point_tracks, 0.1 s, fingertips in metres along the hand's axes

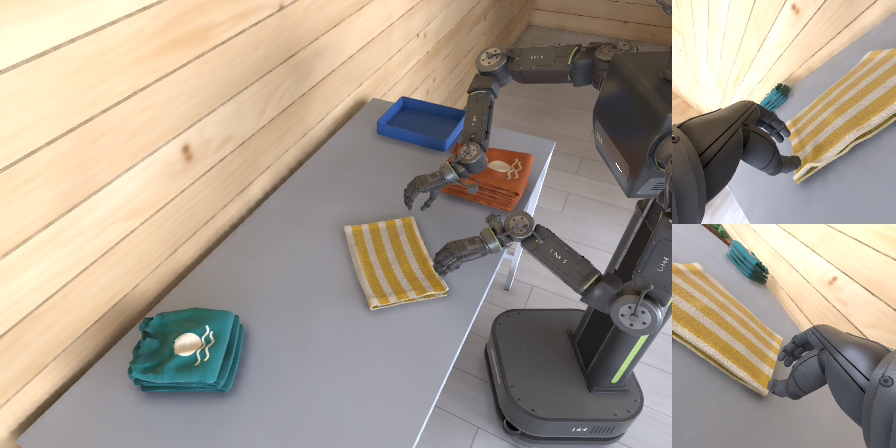R 230 -49 1375, -29 74 60, -94 -10 -33, 28, tips 12 19 105, 17 60 105, 4 60 105, -11 60 102, -23 62 92. L 270 108 1206, -39 73 57, 90 18 40, 29, tips 13 -18 105, 18 -60 105, 4 -60 105, -11 -60 102, -23 -62 92. Base. Camera 981, -5 -73 -68
0: (433.3, 171.7, 1.303)
1: (423.4, 206.7, 1.383)
2: (408.3, 204.8, 1.367)
3 thumb: (0.012, 0.019, 0.105)
4 index: (0.017, 0.060, 0.105)
5 middle: (0.004, 0.060, 0.105)
6 ring: (-0.011, 0.060, 0.102)
7 little: (-0.023, 0.062, 0.092)
10: (470.0, 231.9, 1.138)
11: (451.4, 267.8, 1.216)
12: (435.5, 265.0, 1.196)
13 thumb: (0.013, -0.018, 0.105)
14 index: (0.018, -0.060, 0.105)
15 middle: (0.004, -0.060, 0.105)
16 ring: (-0.011, -0.060, 0.102)
17 little: (-0.023, -0.062, 0.092)
base: (0.000, 0.000, 0.000)

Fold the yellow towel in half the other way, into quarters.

0: (433.3, 171.8, 1.303)
1: (423.3, 206.8, 1.383)
2: (408.3, 204.8, 1.367)
10: (469.6, 231.8, 1.138)
11: (451.2, 267.7, 1.216)
12: (435.1, 264.9, 1.196)
13 thumb: (0.012, -0.018, 0.104)
15 middle: (0.003, -0.060, 0.105)
16 ring: (-0.010, -0.060, 0.102)
17 little: (-0.024, -0.062, 0.092)
